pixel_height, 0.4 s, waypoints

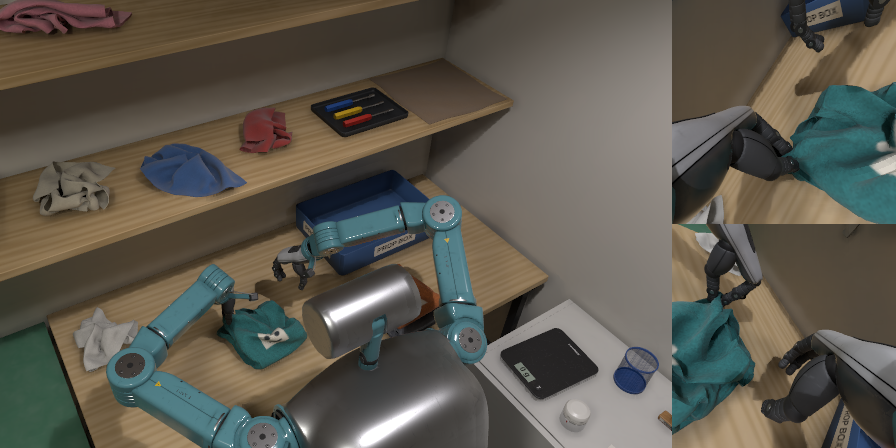R -75 1188 1147, 1 100 -1, -85 1 53, 51, tips 15 14 124, 21 80 125, 4 80 126. L -233 1228 1048, 3 99 -14, 16 -14 -98, 0, tips 16 -37 125, 21 -51 126, 6 -48 125. Base. Camera 1311, 3 65 76, 100 -4 0

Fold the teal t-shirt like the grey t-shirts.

R287282122498502497501t500500500i500500500m500500500 L227316083500500500500t504463481i497526487m499511494
